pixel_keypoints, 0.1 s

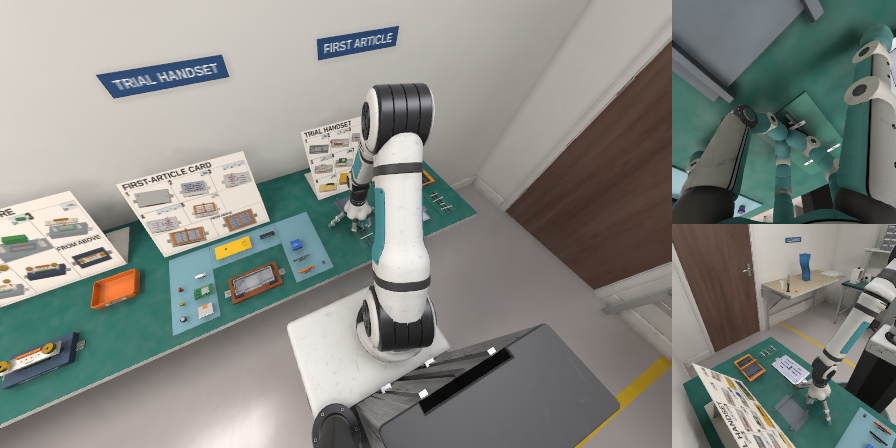R 89 5 980, 4 61 79, 36 73 -58, 1, tips 0 -8 133, 107 -35 134, 6 6 133, -6 6 133, -107 -35 134. Base. Camera 816, 0 -57 -82

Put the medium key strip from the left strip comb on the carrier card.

R521472501519499498520502504t500500499i503499497m498500499r501500499l499500499
